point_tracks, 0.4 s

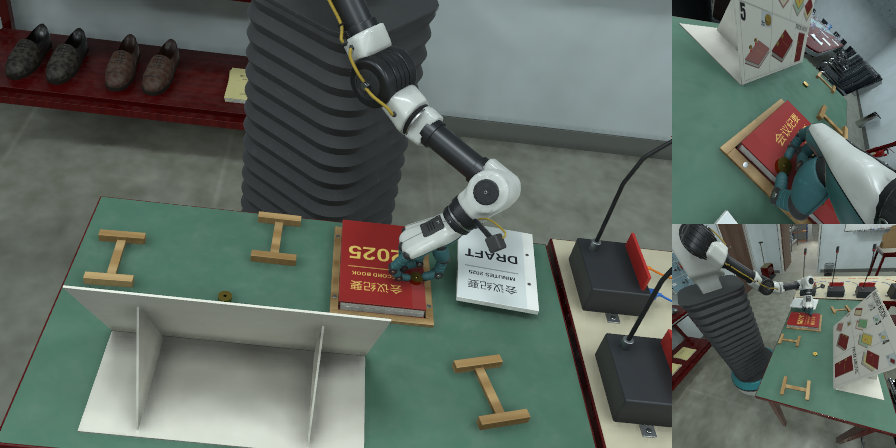R 143 103 1374, -10 75 66, -98 3 -18, 10, tips 18 29 106, 18 64 107, 6 45 63, -10 42 56, -22 41 51. Base. Camera 991, 11 -74 -66
0: (425.7, 230.7, 1.295)
1: (421.8, 279.3, 1.377)
2: (405.8, 279.9, 1.371)
3: (0.018, 0.029, 0.106)
4: (0.018, 0.064, 0.107)
5: (0.006, 0.045, 0.063)
6: (-0.010, 0.042, 0.056)
7: (-0.022, 0.041, 0.051)
base: (0.000, 0.000, 0.000)

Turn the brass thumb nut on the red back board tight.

0: (425.9, 231.0, 1.296)
1: (423.3, 281.2, 1.375)
2: (404.1, 278.3, 1.375)
3: (0.018, 0.025, 0.106)
4: (0.018, 0.068, 0.107)
5: (0.006, 0.044, 0.063)
6: (-0.009, 0.041, 0.057)
7: (-0.021, 0.040, 0.052)
